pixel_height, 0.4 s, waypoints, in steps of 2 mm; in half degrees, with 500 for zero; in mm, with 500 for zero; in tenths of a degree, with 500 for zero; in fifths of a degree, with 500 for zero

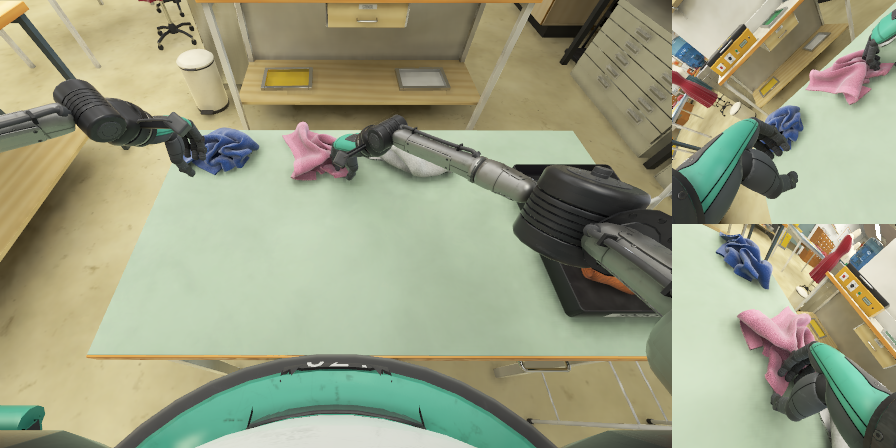R 22 554 528, -3 100 4, -60 -4 80, 27, tips 15 26 124, 21 68 125, 4 67 125, -13 69 121, -28 71 109. L -300 429 432, 0 100 0, -12 0 -99, 32, tips 15 -23 124, 21 -70 125, 4 -70 125, -12 -71 122, -27 -72 109. Base. Head 0 54. Camera 1371, 0 84 54, 100 0 0

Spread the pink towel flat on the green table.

R343170407500500500493t500505500i500495500m500496499r500495500l500495500 L194162471499500500499t500500500i500500500m500498500r500500500l499501501 B500500500
